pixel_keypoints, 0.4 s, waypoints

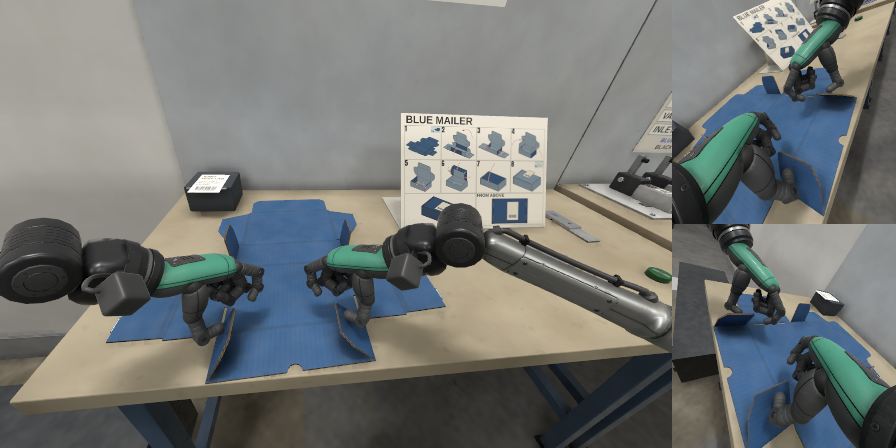R -9 132 410, -31 86 41, -77 -48 42, 30, tips 16 16 107, 16 77 108, 6 44 74, -10 40 66, -22 39 60. L -143 137 387, 24 83 50, -54 54 -64, 30, tips 15 -16 107, 16 -78 107, 6 -43 74, -10 -40 66, -21 -39 59. Base. Camera 376, 5 -84 -54

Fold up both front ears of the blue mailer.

R514555556492658532475628535t502501499i500500500m500500500r500500500l501500499 L374571572408673556427636550t501500500i500500500m500500500r500500501l500500500 B500500500
